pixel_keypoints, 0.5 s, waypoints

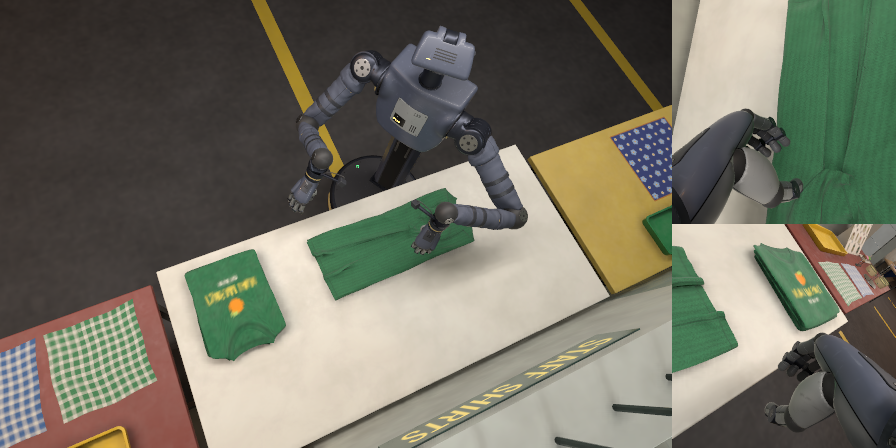R -114 -75 1580, -9 32 94, -59 74 -31, 44, tips 15 17 124, 21 76 125, 4 76 126, -13 76 122, -28 79 109. L 317 50 1585, 8 1 100, 47 -88 -3, 44, tips 15 -17 125, 21 -76 125, 4 -76 125, -12 -77 122, -27 -78 110. Base. Camera 1584, 11 -35 -93

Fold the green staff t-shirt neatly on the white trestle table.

R474480495478493494467504497t500500500i500501500m500500500r500500500l500500500 L543552471547553474535565469t500501500i500500500m500500500r500500500l500500500 B500500499
